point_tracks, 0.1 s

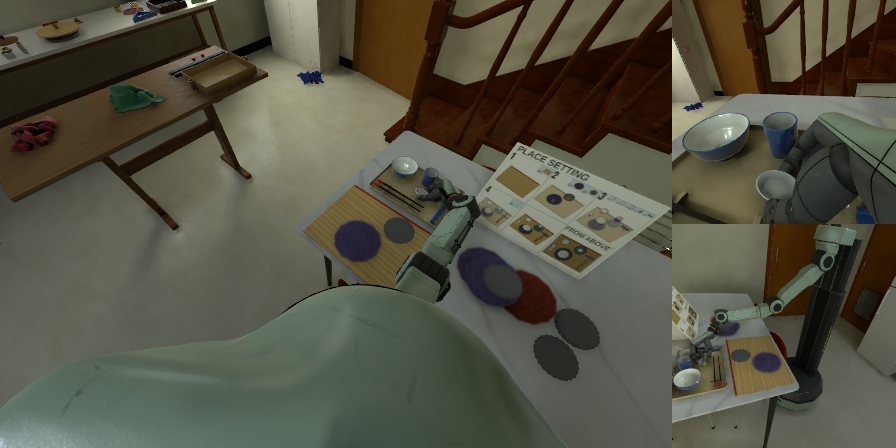R 368 -128 1014, -49 6 87, 66 -63 41, 20, tips 19 27 149, 20 81 150, 8 53 87, -13 49 77. Base. Camera 810, 0 -54 -84
0: (449.2, 187.0, 0.910)
1: (421.0, 195.1, 1.006)
2: (425.8, 189.5, 1.023)
3: (0.019, 0.027, 0.149)
4: (0.020, 0.081, 0.150)
5: (0.008, 0.053, 0.087)
6: (-0.013, 0.049, 0.077)
base: (0.000, 0.000, 0.000)

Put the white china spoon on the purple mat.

0: (451.1, 186.2, 0.902)
1: (423.3, 193.4, 1.002)
2: (426.4, 189.9, 1.012)
3: (0.020, 0.042, 0.146)
4: (0.022, 0.068, 0.147)
5: (0.008, 0.053, 0.083)
6: (-0.013, 0.049, 0.073)
